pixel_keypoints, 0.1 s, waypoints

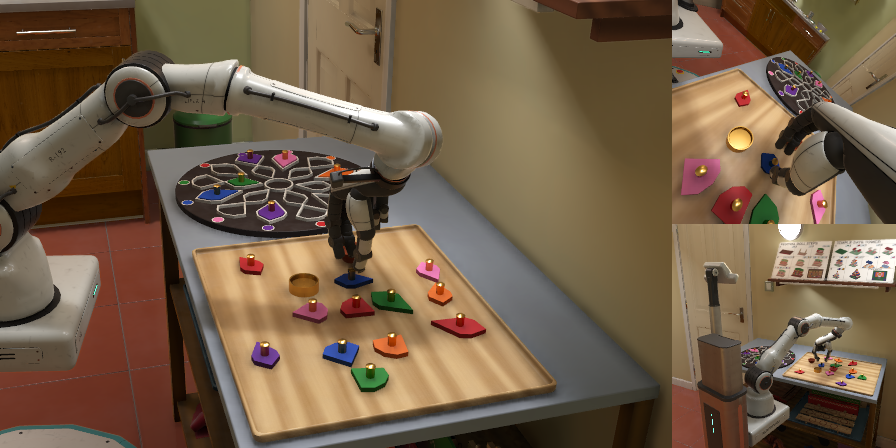R 29 53 1564, -2 90 43, -41 -40 82, 33, tips 21 39 177, 34 94 178, 9 94 178, -14 57 93, -30 55 84. Base. Camera 789, 2 -90 -43

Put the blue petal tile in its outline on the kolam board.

R519459502521560504511544499t500505500i500496500m500495500r500500500l500500500 B500500500
